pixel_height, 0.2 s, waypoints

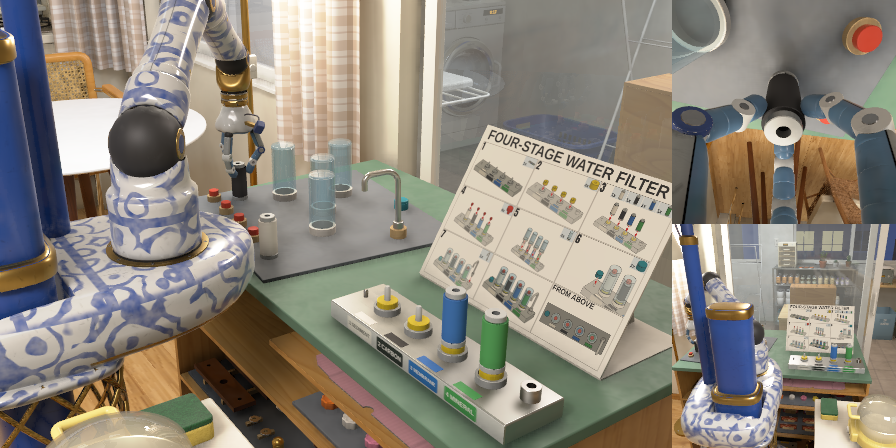R -230 577 1729, -1 100 0, -98 -1 -20, 31, tips 0 -24 147, 21 12 147, -19 11 147. Base. Camera 659, 0 38 92, 100 1 0

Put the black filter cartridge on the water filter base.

R237166083500500500485t500506497i492496496m509495495 B500500500
